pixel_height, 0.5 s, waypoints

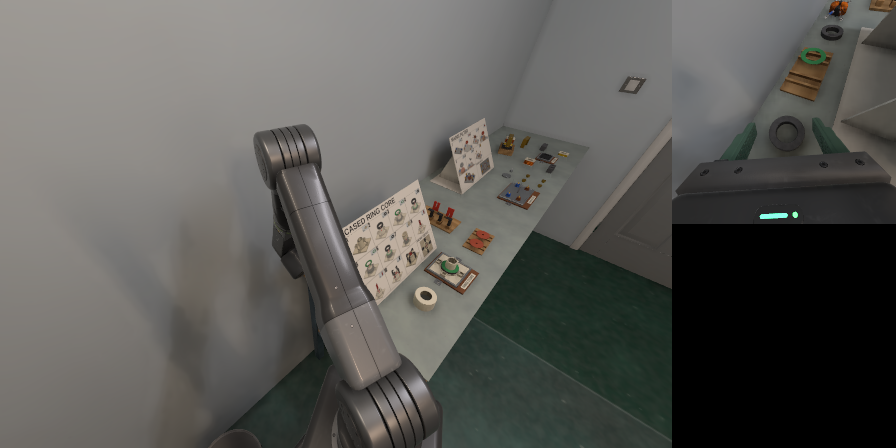R -58 733 679, 22 66 72, 96 0 -29, 80. Base. Camera 790, 0 64 77, 100 0 0

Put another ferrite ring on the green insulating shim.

R321261024501500500500 B500500500
